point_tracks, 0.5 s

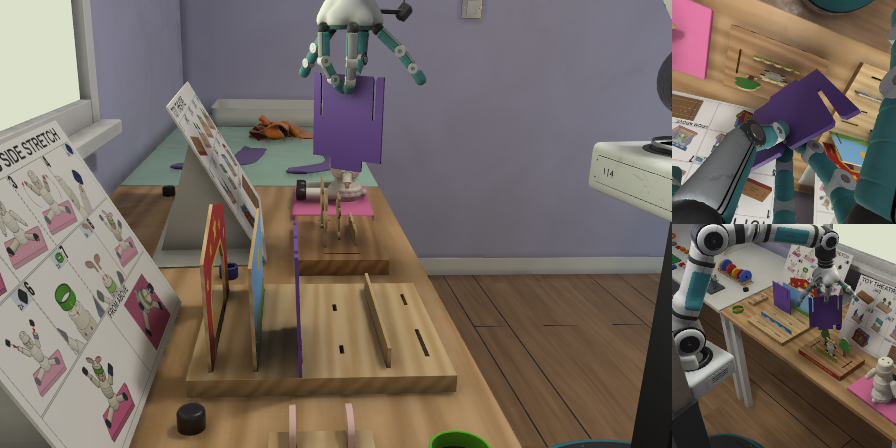R 21 -229 1092, -2 96 29, -52 24 -82, 2, tips 0 -5 146, 112 -36 129, 6 9 146, -6 9 146, -112 -36 129. Base. Camera 399, 2 -95 -30
0: (349.3, 7.6, 1.058)
1: (350.8, 83.7, 1.101)
2: (344.2, 84.6, 1.083)
3: (0.000, -0.005, 0.146)
4: (0.112, -0.036, 0.129)
5: (0.006, 0.009, 0.146)
6: (-0.006, 0.009, 0.146)
7: (-0.112, -0.036, 0.129)
base: (0.000, 0.000, 0.000)

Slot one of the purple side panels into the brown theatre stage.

0: (346.7, 27.1, 1.162)
1: (347.1, 95.8, 1.206)
2: (345.3, 97.0, 1.187)
3: (0.000, 0.014, 0.133)
5: (-0.003, -0.004, 0.137)
6: (0.003, -0.005, 0.135)
